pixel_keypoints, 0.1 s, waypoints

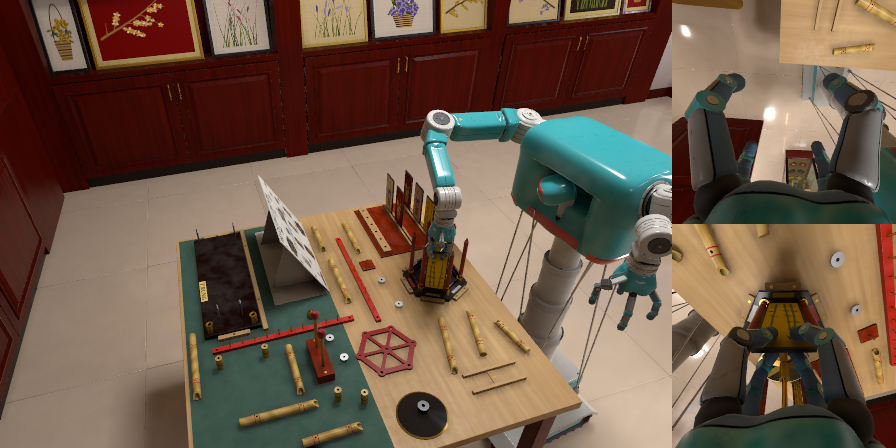R 328 96 1546, 1 80 60, -52 -51 69, 23, tips 0 -18 123, 18 0 123, 0 18 123, -17 0 123. L 663 195 1125, 2 80 60, -91 -23 34, 106, tips 0 60 123, 59 0 123, 0 -60 124, -60 0 123. Base. Camera 1178, -2 -80 -59

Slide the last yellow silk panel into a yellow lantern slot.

R606491494605542496599533492i500500499m500500500r500500500 L800566500751610502813635499t500500500i500500500r500500500 B500500500
